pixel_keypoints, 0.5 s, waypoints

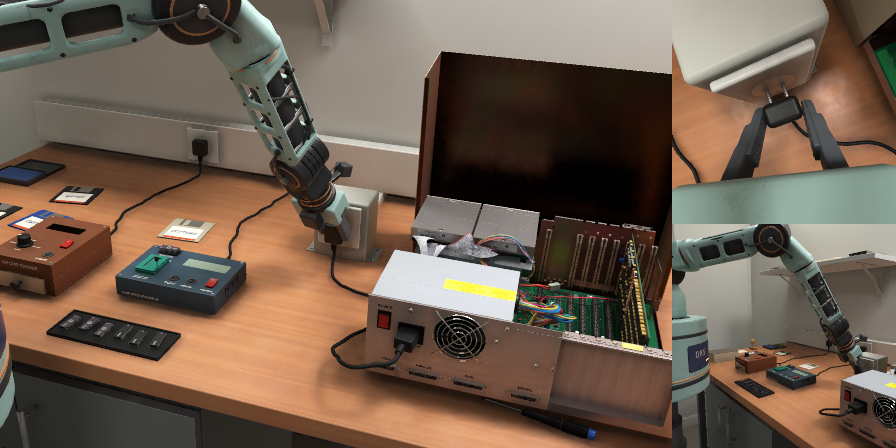R -1 20 1322, 25 54 81, 87 24 -43, 38. Camera 646, 4 -91 -42

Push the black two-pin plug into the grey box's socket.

R483457509489505507512515510
